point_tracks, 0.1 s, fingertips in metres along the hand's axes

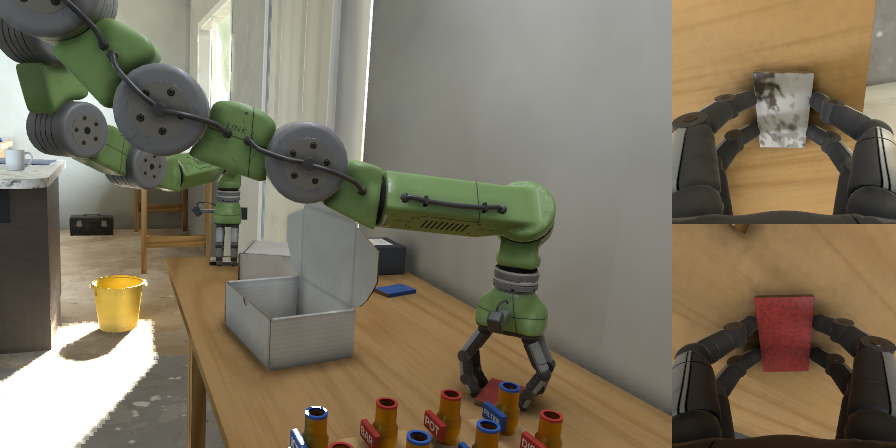R 238 236 814, -6 98 17, -86 -14 50, 49, tips 18 -31 147, 18 34 147, -18 34 146, -18 -32 146. L -283 88 1490, -5 98 17, -15 -18 97, 47, tips 18 30 146, 18 -33 146, -18 -32 146, -18 31 146. Base. Camera 372, 6 -98 -17
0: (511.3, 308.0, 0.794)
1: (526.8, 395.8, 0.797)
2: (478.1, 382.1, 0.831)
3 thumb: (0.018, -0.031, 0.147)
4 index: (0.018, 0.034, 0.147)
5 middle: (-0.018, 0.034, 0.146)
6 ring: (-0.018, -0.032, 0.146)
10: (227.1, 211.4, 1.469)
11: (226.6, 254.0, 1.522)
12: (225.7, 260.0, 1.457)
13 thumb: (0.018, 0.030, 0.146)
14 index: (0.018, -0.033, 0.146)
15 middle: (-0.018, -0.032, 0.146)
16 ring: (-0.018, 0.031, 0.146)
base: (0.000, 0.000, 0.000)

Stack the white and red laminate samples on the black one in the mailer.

0: (510.0, 311.2, 0.795)
1: (519.1, 397.2, 0.802)
2: (482.4, 386.8, 0.828)
3 thumb: (0.018, -0.015, 0.142)
4 index: (0.018, 0.011, 0.141)
5 middle: (-0.018, 0.012, 0.140)
6 ring: (-0.018, -0.010, 0.141)
10: (227.1, 212.7, 1.470)
11: (226.3, 255.9, 1.515)
12: (225.6, 260.5, 1.465)
13 thumb: (0.018, 0.016, 0.143)
14 index: (0.018, -0.012, 0.141)
15 middle: (-0.018, -0.011, 0.141)
16 ring: (-0.018, 0.012, 0.141)
